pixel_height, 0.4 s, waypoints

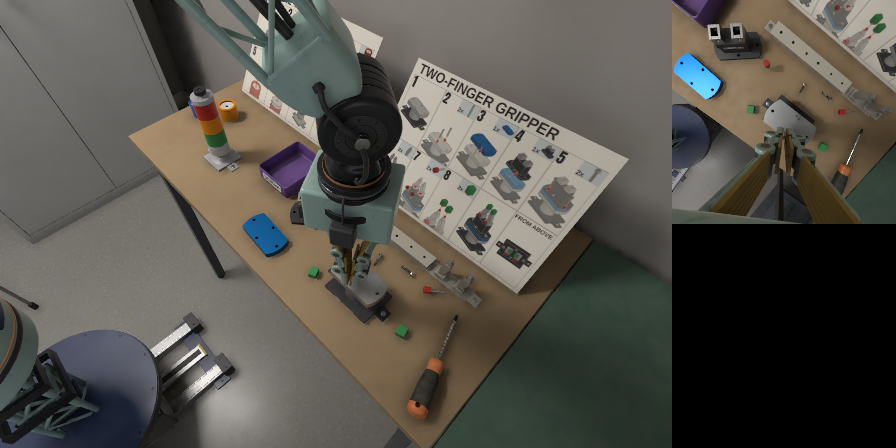R 19 581 325, 1 100 0, 96 -1 -28, 4. Base. Camera 687, -1 80 60, 100 1 0

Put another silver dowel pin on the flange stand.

R351272104500500500496 B500500500
